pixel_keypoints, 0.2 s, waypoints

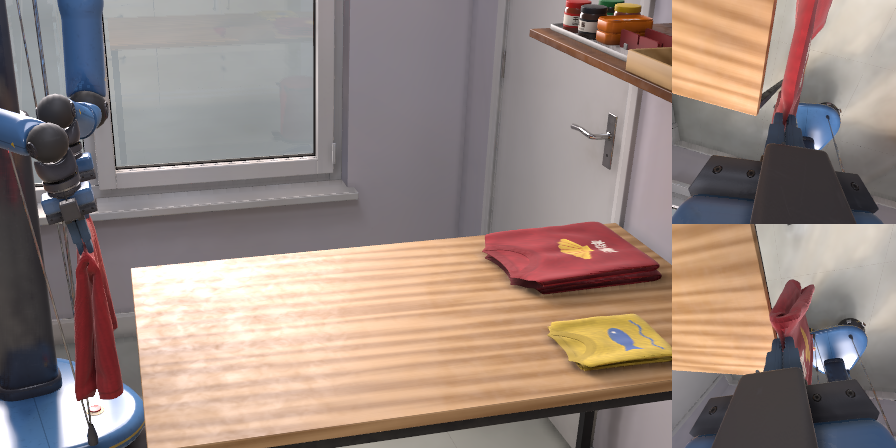R -495 44 1821, 19 88 44, -94 29 -17, 6. L -547 -24 1985, 15 93 34, -95 23 -21, 6. Base. Camera 944, 1 -92 -39

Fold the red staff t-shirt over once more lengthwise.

R231454501254533501245537501 L233406501243487502252484501 B500500500
